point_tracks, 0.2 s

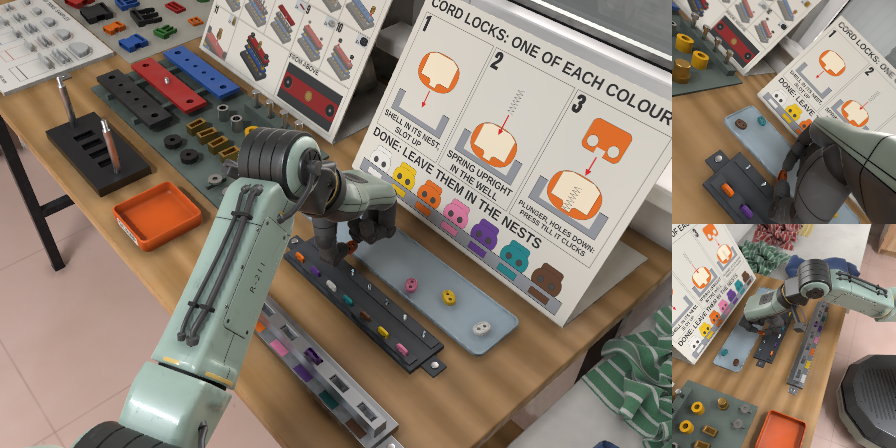R 23 35 940, 8 75 66, 64 -54 54, 6, tips 23 37 129, 24 73 131, 8 52 84, -14 49 74. Base. Camera 713, -1 -72 -70
0: (346.4, 179.1, 0.861)
1: (346.0, 253.6, 0.933)
2: (358.1, 242.8, 0.948)
3: (0.023, 0.037, 0.129)
4: (0.024, 0.073, 0.131)
5: (0.008, 0.052, 0.084)
6: (-0.014, 0.049, 0.074)
base: (0.000, 0.000, 0.000)

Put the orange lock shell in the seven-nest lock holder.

0: (344.7, 191.7, 0.840)
1: (334.1, 258.6, 0.923)
2: (348.4, 251.1, 0.933)
3: (0.023, 0.039, 0.128)
4: (0.024, 0.071, 0.130)
6: (-0.013, 0.049, 0.075)
